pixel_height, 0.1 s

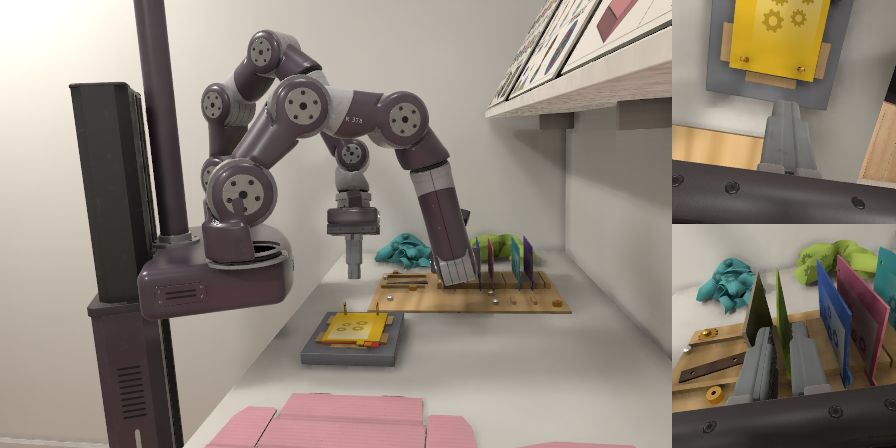R 241 274 1126, 20 18 96, 98 0 -20, 17. L 19 257 985, -5 97 -25, -98 0 20, 0. Base. Camera 356, -1 16 99, 100 6 0

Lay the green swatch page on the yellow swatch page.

R453257078500500500500 L353272100 B500500500
